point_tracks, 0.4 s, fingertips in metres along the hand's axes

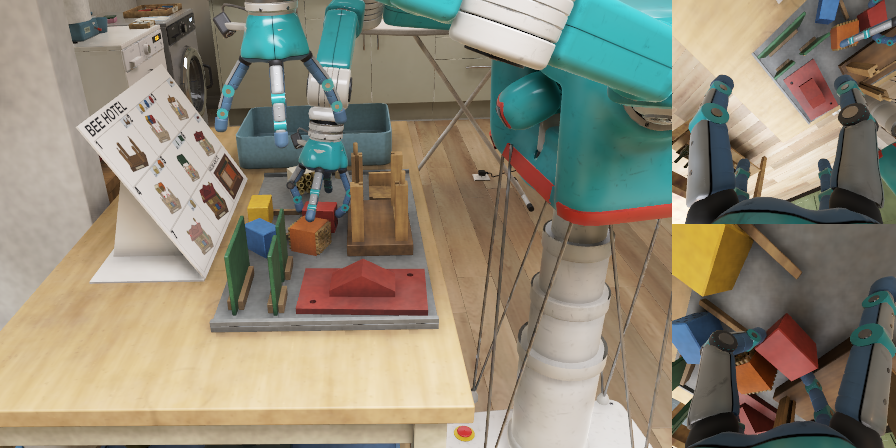R -30 -28 1094, -9 95 31, 99 13 -11, 55, tips 0 -34 123, 97 0 108, 0 35 123, -97 0 108. L -68 -129 749, 4 89 45, -9 -44 89, 126, tips 0 73 123, 73 0 123, 0 -73 123, -73 0 123. Base. Camera 515, -4 -89 -45
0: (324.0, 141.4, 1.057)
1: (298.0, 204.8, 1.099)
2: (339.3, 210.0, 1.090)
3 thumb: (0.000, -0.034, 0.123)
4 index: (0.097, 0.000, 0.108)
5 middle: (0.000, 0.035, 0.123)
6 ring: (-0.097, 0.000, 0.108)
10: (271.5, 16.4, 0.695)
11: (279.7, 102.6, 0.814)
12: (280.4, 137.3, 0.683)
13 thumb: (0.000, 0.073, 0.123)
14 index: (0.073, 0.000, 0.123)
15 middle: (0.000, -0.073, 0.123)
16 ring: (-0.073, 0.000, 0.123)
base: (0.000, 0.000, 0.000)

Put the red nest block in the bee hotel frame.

0: (323.9, 140.0, 1.057)
1: (302.7, 204.1, 1.097)
2: (334.2, 208.1, 1.090)
3 thumb: (0.000, -0.015, 0.117)
4 index: (0.089, 0.000, 0.115)
5 middle: (0.000, 0.009, 0.114)
6 ring: (-0.089, 0.000, 0.115)
10: (271.5, 16.5, 0.695)
11: (279.6, 102.6, 0.814)
12: (280.3, 137.3, 0.683)
